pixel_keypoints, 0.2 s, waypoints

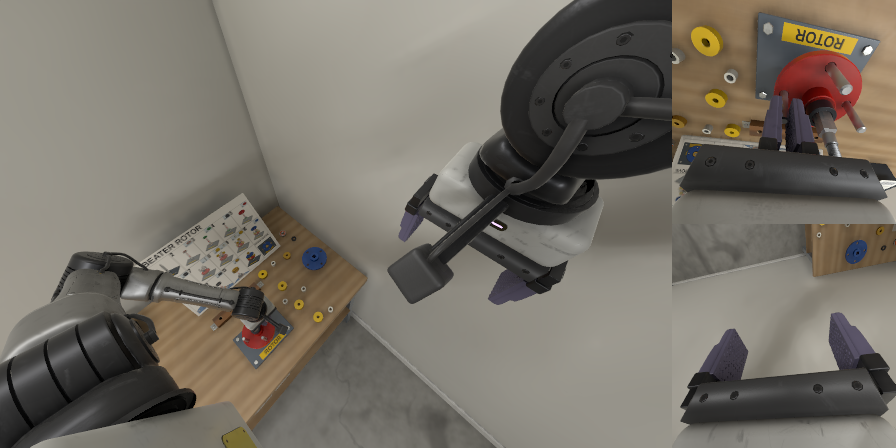R 126 29 243, 0 55 83, -74 -56 37, 94. L -244 321 787, 0 56 83, -66 62 -42, 9. Base. Camera 961, 0 -55 -83

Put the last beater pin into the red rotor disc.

R701410500 L418625501424645498433631504 B500500500
